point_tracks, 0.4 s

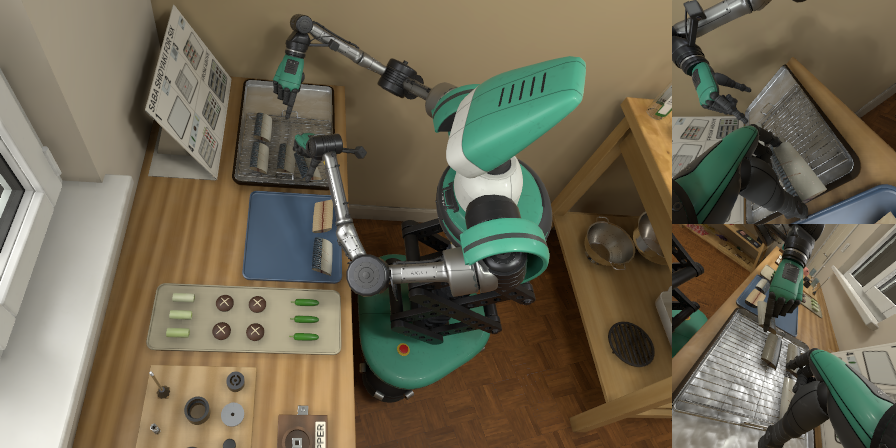R -130 -362 1495, -13 52 84, -23 81 -54, 71, tips 15 -12 123, 16 103 125, 6 44 75, -10 40 66, -22 39 60. L -82 -170 1422, -33 54 78, 10 84 -54, 59, tips 16 4 125, 15 -96 126, 6 -45 63, -10 -43 56, -22 -42 51. Base. Camera 1191, 12 -53 -84
0: (293.8, 69.9, 1.394)
1: (295.5, 91.2, 1.519)
2: (287.2, 112.0, 1.470)
3: (0.015, -0.012, 0.123)
4: (0.016, 0.103, 0.125)
5: (0.006, 0.044, 0.075)
6: (-0.010, 0.040, 0.066)
7: (-0.022, 0.039, 0.060)
10: (318.7, 134.1, 1.329)
11: (307.0, 173.8, 1.401)
12: (305.1, 152.2, 1.444)
13: (0.016, 0.004, 0.125)
14: (0.015, -0.096, 0.126)
15: (0.006, -0.045, 0.063)
16: (-0.010, -0.043, 0.056)
17: (-0.022, -0.042, 0.051)
base: (0.000, 0.000, 0.000)

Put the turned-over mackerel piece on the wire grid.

0: (293.8, 69.9, 1.394)
1: (295.6, 91.1, 1.519)
2: (287.3, 112.0, 1.470)
4: (0.016, 0.105, 0.124)
5: (0.006, 0.044, 0.074)
10: (323.8, 124.9, 1.351)
11: (309.0, 159.6, 1.432)
12: (313.8, 143.1, 1.467)
13: (0.016, -0.014, 0.127)
14: (0.015, -0.080, 0.128)
15: (0.006, -0.045, 0.064)
16: (-0.010, -0.044, 0.055)
